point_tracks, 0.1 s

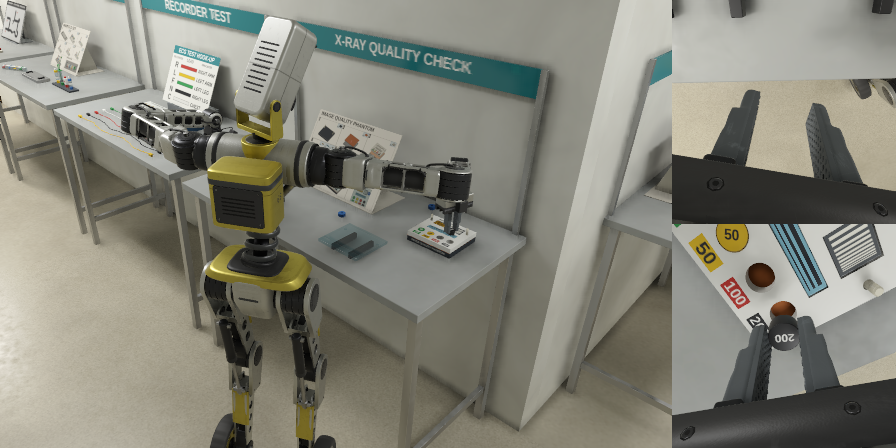R 367 13 1803, 0 87 50, 88 -24 41, 22. L -439 -190 2101, 0 87 49, 51 42 -75, 38. Base. Camera 984, 0 -87 -49
0: (454.4, 193.2, 1.743)
1: (445.1, 228.6, 1.794)
2: (455.8, 225.4, 1.812)
10: (213.1, 141.1, 2.042)
11: (219.3, 174.4, 2.079)
12: (213.8, 168.9, 2.122)
base: (0.000, 0.000, 0.000)

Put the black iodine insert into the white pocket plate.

0: (454.7, 193.9, 1.743)
1: (447.9, 228.3, 1.800)
2: (452.9, 226.8, 1.808)
